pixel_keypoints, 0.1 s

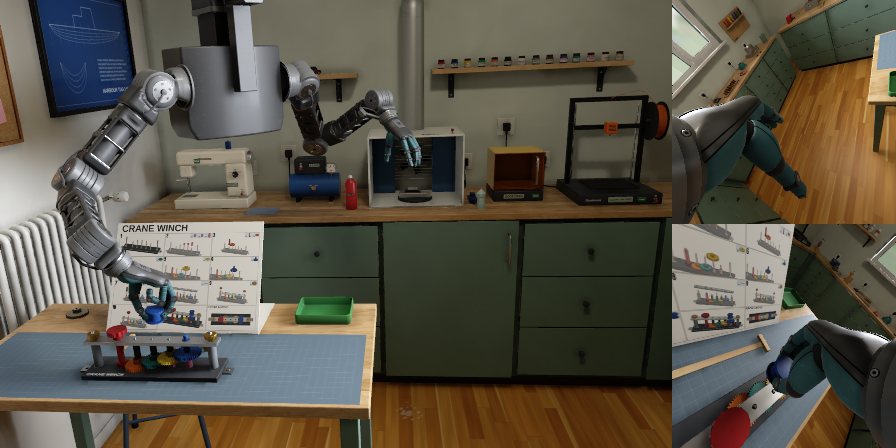R -419 204 1245, 3 96 28, 90 -15 42, 23, tips 15 28 123, 23 66 125, 6 66 125, -11 43 55. L 208 -208 1790, 5 96 28, -63 -19 75, 96, tips 15 12 123, 21 -106 124, 4 -106 125, -13 -107 122. Base. Camera 660, -5 -96 -28

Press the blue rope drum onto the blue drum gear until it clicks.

R330564486330640488343635484t502517495i499491498m500491497r500500500 L561350500549402500574407500
